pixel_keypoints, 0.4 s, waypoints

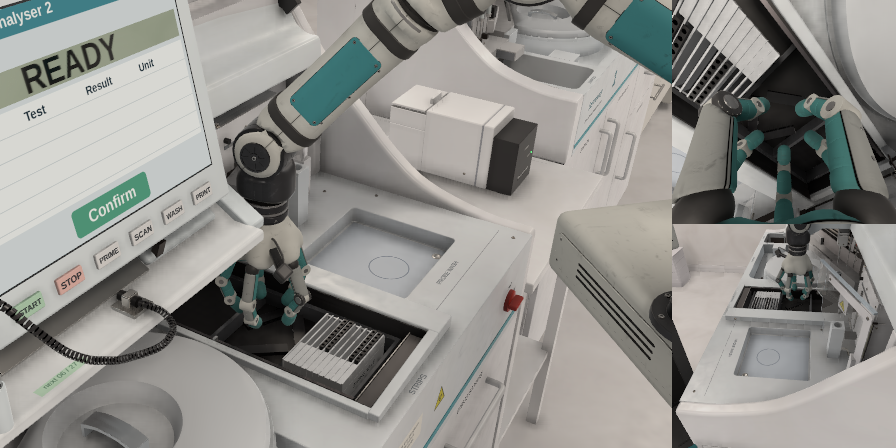R -101 116 1183, -5 86 51, -80 -34 50, 58, tips 0 -40 147, 34 -11 147, 21 28 147, -21 29 147, -34 -11 147. Camera 792, 4 -85 -52

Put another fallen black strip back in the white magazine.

R430519501447640501411610501t500504500i499500500m499499500r501499500l503501500
